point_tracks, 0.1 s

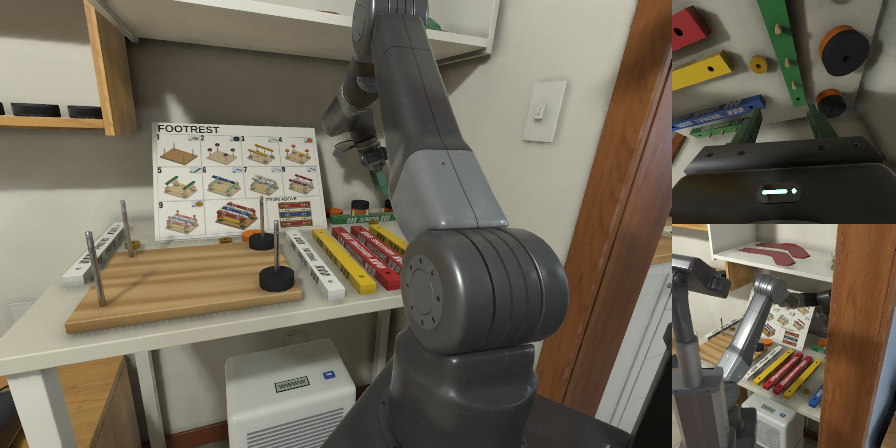R 134 -104 954, 35 88 33, -14 -30 94, 65. Base. Camera 286, 4 -95 -30
0: (367.8, 149.0, 0.915)
1: (384.5, 190.7, 0.914)
2: (376.8, 185.1, 0.994)
base: (0.000, 0.000, 0.000)

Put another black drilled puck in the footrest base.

0: (375.0, 148.1, 0.952)
1: (392.7, 187.4, 0.964)
2: (379.5, 182.1, 1.039)
